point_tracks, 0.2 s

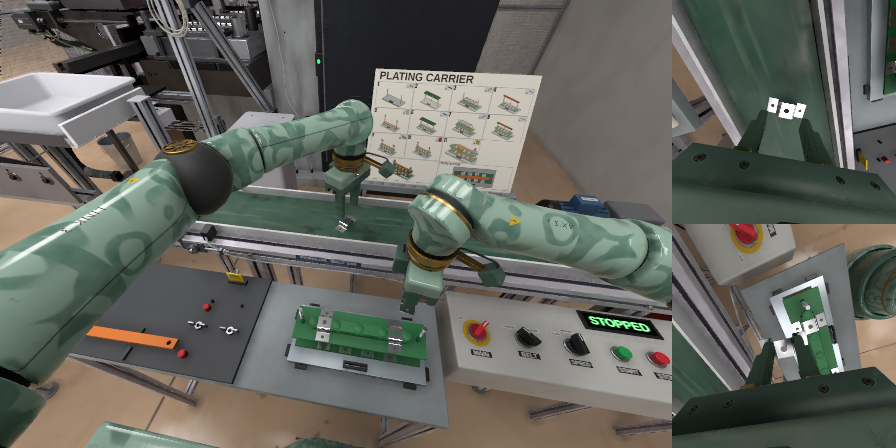R 137 129 454, 0 69 72, -30 69 -66, 29. L 29 -44 618, 1 70 72, -63 56 -54, 45. Base. Head 9 46. Camera 1373, 0 -70 -72
0: (426.7, 253.4, 0.368)
1: (410.6, 281.6, 0.471)
2: (407.8, 304.9, 0.438)
10: (347.9, 163.9, 0.532)
11: (338.4, 212.5, 0.600)
12: (354.1, 199.0, 0.635)
base: (0.000, 0.000, 0.000)
head: (0.162, 0.801)

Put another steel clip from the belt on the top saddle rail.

0: (397.2, 275.8, 0.369)
1: (386.1, 301.2, 0.469)
2: (384.7, 321.3, 0.442)
10: (348.0, 164.0, 0.532)
11: (338.5, 212.6, 0.600)
12: (354.1, 199.0, 0.635)
base: (0.000, 0.000, 0.001)
